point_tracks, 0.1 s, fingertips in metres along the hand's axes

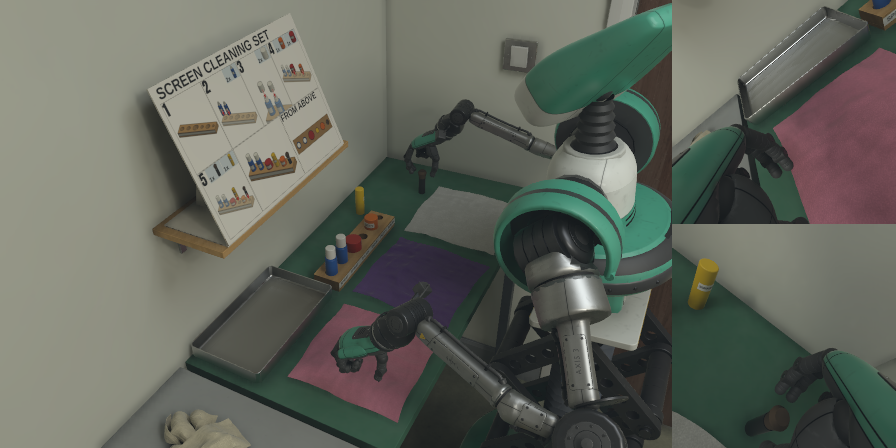R 250 -155 1852, 6 82 57, -86 -24 44, 46, tips 15 16 125, 24 78 125, 7 78 125, -10 40 66, -22 39 60. L 52 282 1237, 7 81 58, 87 24 -43, 47, tips 15 -16 124, 24 -77 125, 7 -78 125, -10 -40 66, -22 -39 60. Base. Camera 1029, -5 -82 -57
0: (422.1, 132.1, 1.784)
1: (432.1, 171.9, 1.838)
2: (411.0, 167.2, 1.867)
3 thumb: (0.015, 0.016, 0.125)
4 index: (0.024, 0.078, 0.125)
5 middle: (0.007, 0.078, 0.125)
6 ring: (-0.010, 0.040, 0.066)
7 little: (-0.022, 0.039, 0.060)
10: (359.4, 323.7, 1.168)
11: (377.6, 374.4, 1.222)
12: (346.9, 362.9, 1.251)
13 thumb: (0.015, -0.016, 0.124)
14 index: (0.024, -0.077, 0.125)
15 middle: (0.007, -0.078, 0.125)
16 ring: (-0.010, -0.040, 0.066)
17 little: (-0.022, -0.039, 0.060)
base: (0.000, 0.000, 0.000)

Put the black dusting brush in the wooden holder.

0: (422.3, 135.9, 1.792)
1: (432.0, 175.4, 1.846)
2: (410.9, 170.5, 1.875)
4 index: (0.024, 0.078, 0.126)
5 middle: (0.006, 0.077, 0.126)
7 little: (-0.021, 0.039, 0.060)
10: (359.3, 323.7, 1.168)
11: (377.6, 374.4, 1.222)
12: (346.9, 362.9, 1.251)
14 index: (0.024, -0.078, 0.125)
16 ring: (-0.010, -0.040, 0.065)
17 little: (-0.022, -0.039, 0.059)
